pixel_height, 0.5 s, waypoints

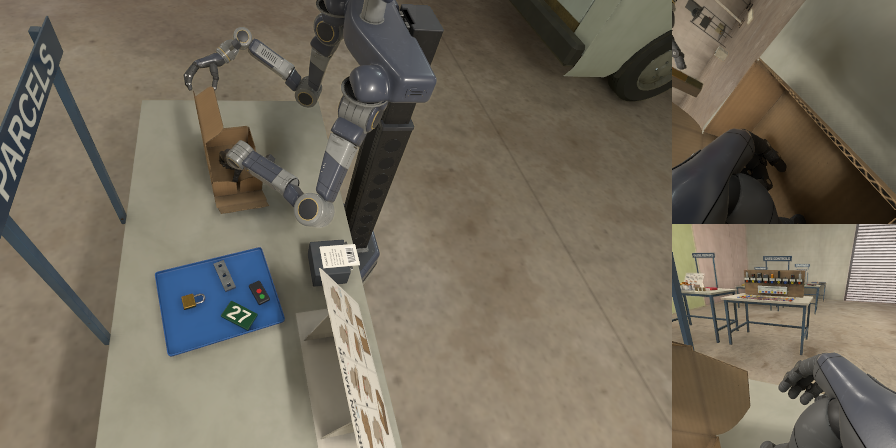R -346 941 1225, -11 75 -65, -96 -26 -14, 56, tips 15 11 124, 21 82 125, 4 83 126, -13 82 121, -27 85 109. L -204 1100 983, -17 98 -4, 23 1 -97, 32, tips 14 -15 124, 15 -80 125, 6 -44 74, -10 -40 66, -21 -39 59. Base. Camera 1117, 12 80 58, 99 -15 0

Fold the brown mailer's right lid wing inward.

R182095163477490470501t500501500i500500500m500500500r500500500 L233175008500500498505t501506501i500503500m500501500l500500500 B499500500
